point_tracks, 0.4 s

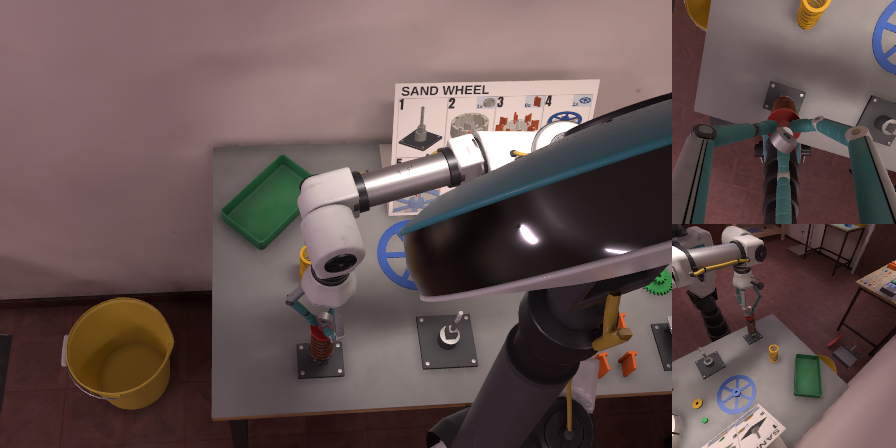R -20 171 1311, -6 50 86, 99 14 -2, 16, tips 0 -15 198, 12 7 199, -13 7 199. Base. Camera 1415, 6 -50 -87
0: (326.9, 292.1, 1.207)
1: (313.4, 320.0, 1.311)
2: (333.9, 322.9, 1.310)
3: (0.000, -0.015, 0.198)
4: (0.012, 0.007, 0.199)
5: (-0.013, 0.007, 0.199)
base: (0.000, 0.000, 0.000)

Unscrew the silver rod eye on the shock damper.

0: (327.0, 292.8, 1.206)
1: (319.9, 326.2, 1.306)
2: (327.7, 317.6, 1.315)
3: (0.000, 0.001, 0.193)
4: (-0.007, -0.006, 0.190)
5: (0.008, -0.003, 0.190)
